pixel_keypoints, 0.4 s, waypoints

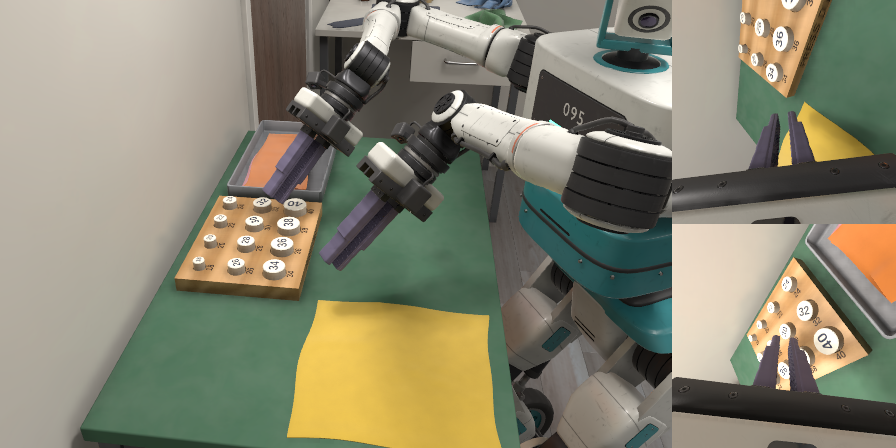R -100 -54 1055, -58 81 5, 62 41 66, 14. L -1 46 902, -66 73 17, 62 41 67, 14. Base. Camera 1468, 0 -83 -55

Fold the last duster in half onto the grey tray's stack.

R536380400492480435525490439 L598499363574612414537602408 B500500500
